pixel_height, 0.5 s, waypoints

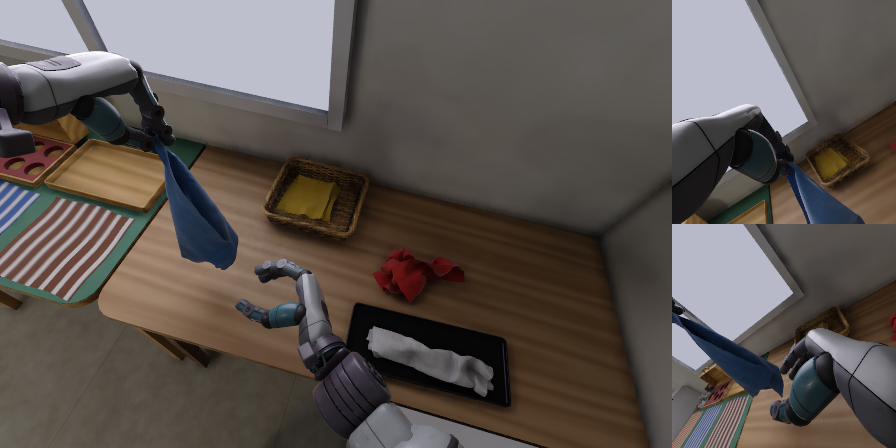R -107 568 249, -89 34 30, 34 8 94, 49, tips 21 23 154, 30 93 155, 6 93 155. L -238 333 377, 19 95 26, -34 31 -89, 0, tips 20 -49 154, 31 -64 155, 6 -58 153. Base. Camera 777, 6 81 58, 100 -7 0

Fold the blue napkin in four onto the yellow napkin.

R275278220506520500501t500500500i500501500m500500500 L155136445t503482494i498513495m500502499 B500500500
